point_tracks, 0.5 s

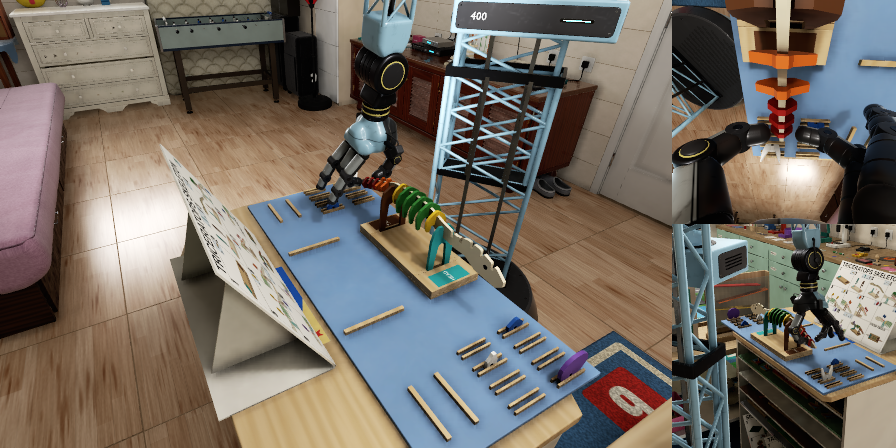R 74 -103 986, -6 74 67, -89 27 -37, 29, tips 0 -28 158, 30 107 170, 0 24 160, -30 107 170. Base. Camera 1348, -1 -83 -56
0: (370.9, 137.1, 0.905)
1: (373.8, 178.2, 0.995)
2: (356.5, 182.9, 0.977)
3: (0.000, -0.028, 0.158)
4: (0.030, 0.107, 0.170)
5: (0.000, 0.024, 0.160)
6: (-0.030, 0.107, 0.170)
base: (0.000, 0.000, 0.000)

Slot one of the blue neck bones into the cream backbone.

0: (370.1, 130.3, 0.898)
1: (374.2, 172.3, 0.988)
2: (354.5, 177.4, 0.968)
3: (0.000, -0.030, 0.158)
4: (0.030, 0.124, 0.158)
5: (0.000, 0.028, 0.160)
6: (-0.030, 0.124, 0.157)
